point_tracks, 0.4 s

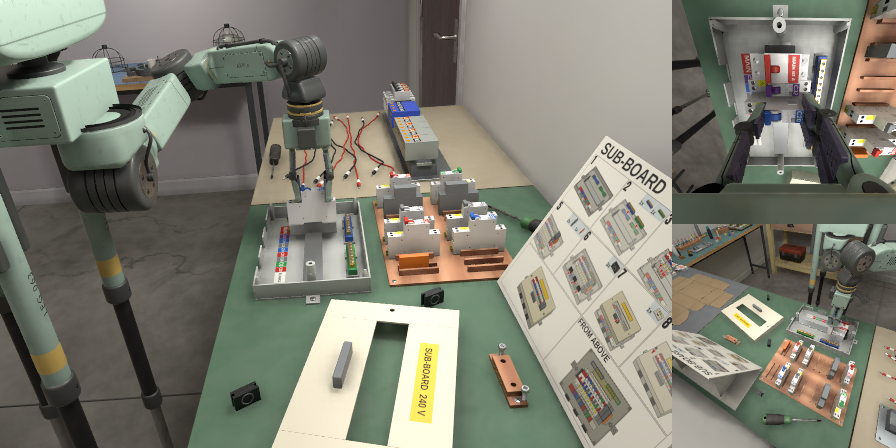R -45 -65 1018, 6 88 46, 100 -7 0, 43. Base. Camera 527, -6 -88 -47
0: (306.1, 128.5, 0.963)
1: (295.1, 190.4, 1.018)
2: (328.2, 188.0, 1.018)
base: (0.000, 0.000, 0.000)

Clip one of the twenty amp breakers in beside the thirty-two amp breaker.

0: (306.3, 138.6, 0.974)
1: (297.8, 199.1, 1.029)
2: (325.8, 197.1, 1.029)
